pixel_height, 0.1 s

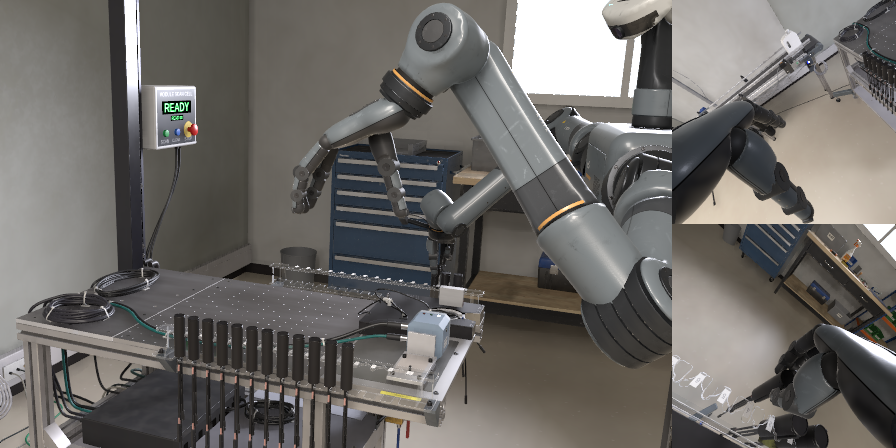R 288 511 1805, 0 100 1, 35 -1 94, 17, tips 16 29 123, 25 63 124, 6 62 124, -14 42 56. L 26 156 835, 0 100 0, 97 0 -23, 96, tips 17 13 122, 29 -106 123, 6 -107 125, -18 -107 121. Base. Camera 570, 1 21 98, 100 -3 0

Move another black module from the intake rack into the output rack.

R434269059499500500485t503525492i499485495m500490496r500500500 L352203414 B500500500
